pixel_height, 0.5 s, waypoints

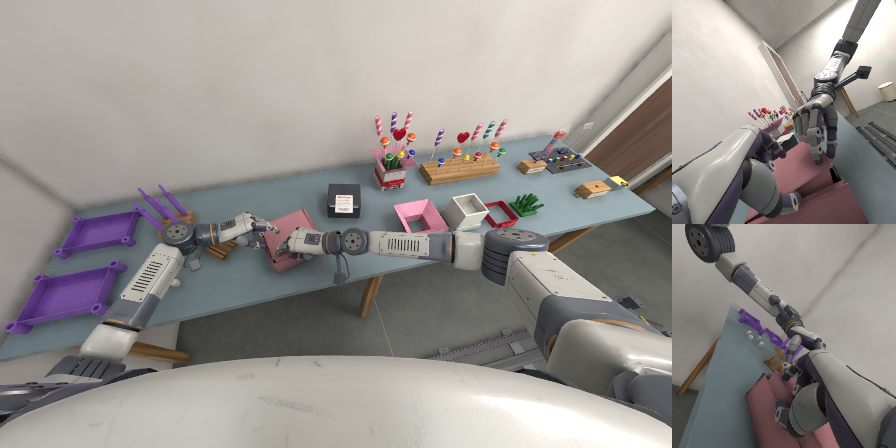R -142 596 318, -54 84 10, -83 -55 12, 14, tips 13 34 119, 15 82 126, 6 44 74, -10 40 66, -21 40 59. L -205 572 367, 63 77 13, -67 62 -41, 34, tips 13 -13 124, 15 -79 126, 7 -44 75, -10 -40 66, -22 -39 59. Base. Head 0 54. Camera 669, 0 81 59, 100 0 0

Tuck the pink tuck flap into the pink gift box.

R288254069499500499536t510459505i500493499m500500500r500500500l500500500 L267237094499500499506t500507500i500501500m500500500r500499500l500500500 B500500501 E501500
